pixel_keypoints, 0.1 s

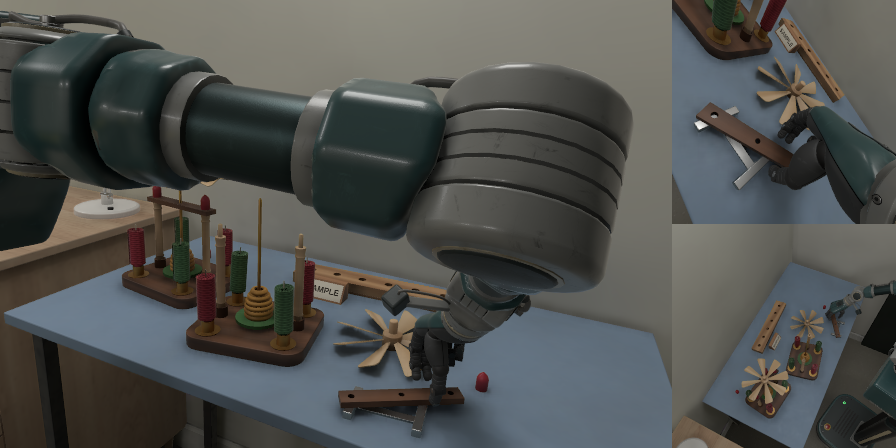R 132 228 703, -6 96 27, -12 -27 95, 42, tips 15 18 125, 23 75 125, 6 75 125, -10 40 66, -22 39 59. Base. Camera 1248, 6 -96 -28

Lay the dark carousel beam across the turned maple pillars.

R599627503596759506584723500t500500500i500501500m500501500r500500500l500500500 B500500500
